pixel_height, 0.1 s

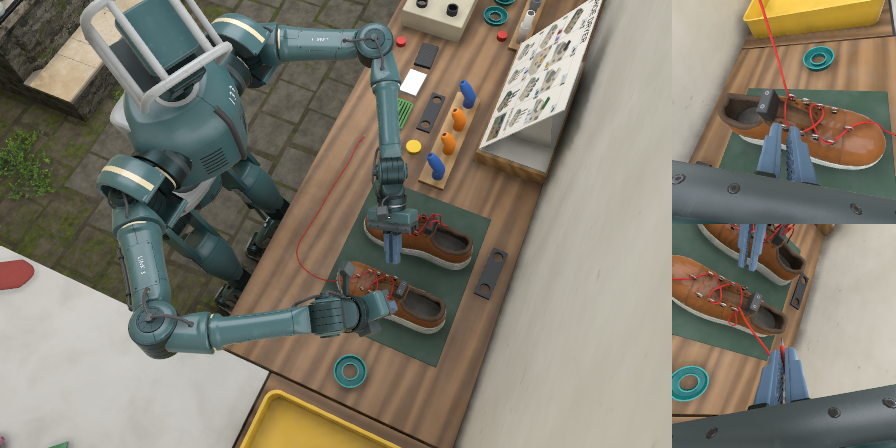R 85 1113 332, 58 76 30, 75 -64 16, 5. L 109 1240 492, 3 65 -76, -84 42 33, 8. Base. Camera 1392, -2 90 43, 100 2 0

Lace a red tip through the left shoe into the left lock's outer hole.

R387320290484495496496 L392257152500500500501 B500500500
